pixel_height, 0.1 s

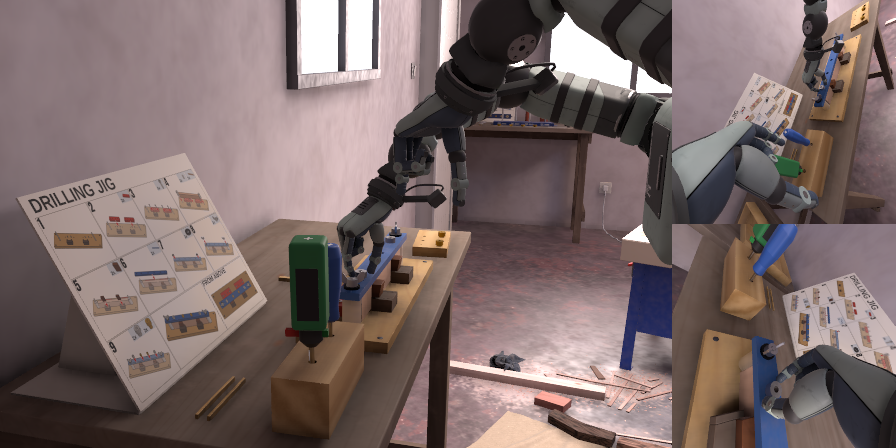R 40 337 1091, -1 100 2, -88 0 -48, 14, tips 13 19 104, 13 55 105, 6 38 53, -8 36 47. L 105 148 781, 0 100 1, 69 1 -72, 48, tips 13 2 105, 12 -80 106, 5 -36 62, -9 -34 55. Base. Camera 432, 0 23 97, 100 0 0

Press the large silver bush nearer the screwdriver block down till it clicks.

R359268096500500500499t500502500i500503500m500499505r500499504 L427190284500500500499t500499500i500501500m500500500r500500500 B500500500
